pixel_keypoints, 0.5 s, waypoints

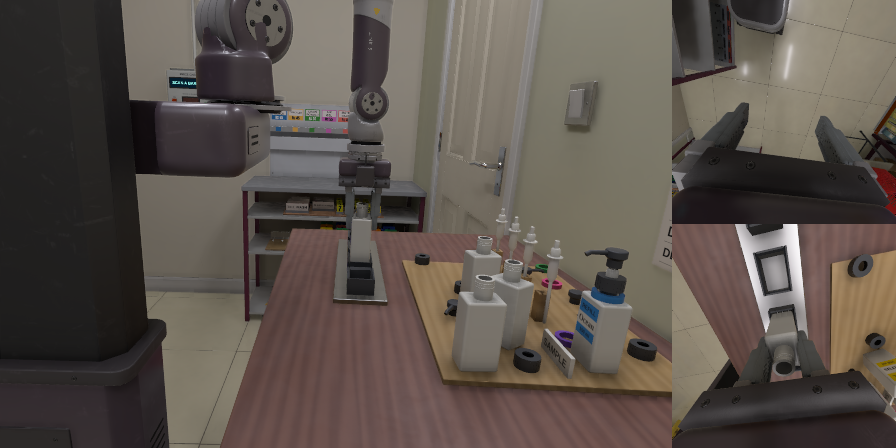R 50 -3 811, -4 97 26, 100 5 -2, 37. L -569 -234 963, -4 97 25, -100 -3 -2, 94. Base. Camera 310, 4 -97 -25

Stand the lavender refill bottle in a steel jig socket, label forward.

R527421507511511507537512507 L250267500 B500500500
